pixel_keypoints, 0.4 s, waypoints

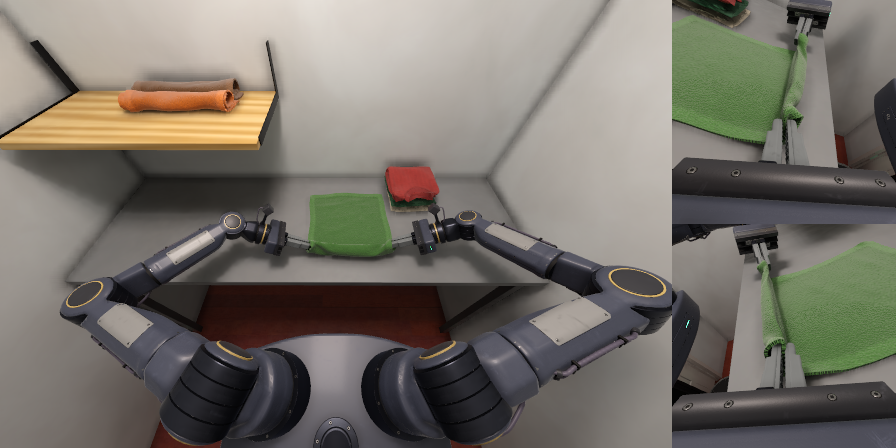R 186 63 729, -90 26 35, 12 -61 78, 3. L -99 65 726, 90 27 35, 12 62 -78, 4. Base. Head 0 52. Camera 1468, 0 -61 -79

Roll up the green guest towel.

R594514501556528501556526493 L431515501469528500468527493 B500500500 E501499
